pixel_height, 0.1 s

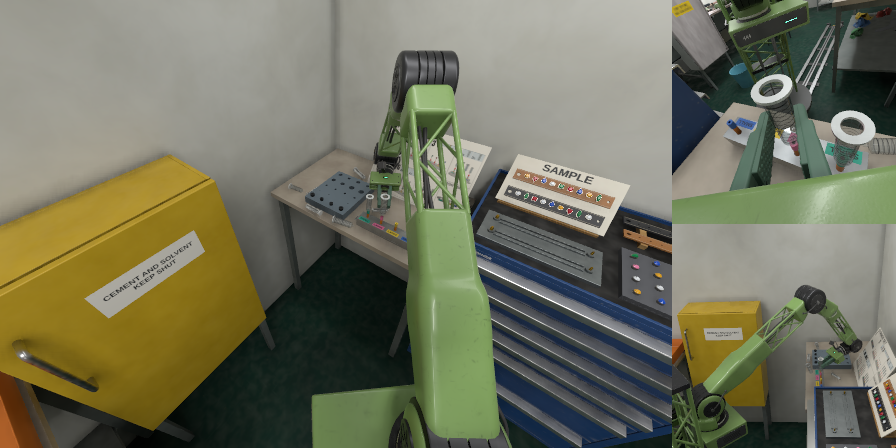R 170 622 727, -11 34 -93, -99 0 12, 23. Base. Head -5 44. Camera 741, 0 69 72, 100 0 0

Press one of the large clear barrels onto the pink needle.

R382209111500500500477 B500500500
